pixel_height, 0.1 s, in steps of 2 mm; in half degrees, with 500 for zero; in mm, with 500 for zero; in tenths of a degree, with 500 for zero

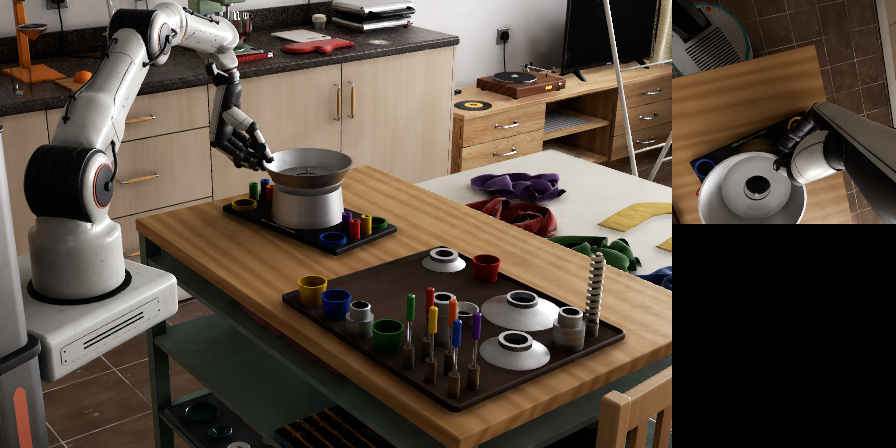R -163 689 2111, 75 63 -23, -61 78 13, 0, tips 21 56 176, 29 75 178, 5 75 177, -18 71 172, -39 73 155. Base. Camera 1703, 0 37 93, 100 0 0

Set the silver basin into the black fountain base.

R262165500500500499501t504534485i499480492m501493497r500499500l500500500 B500500500
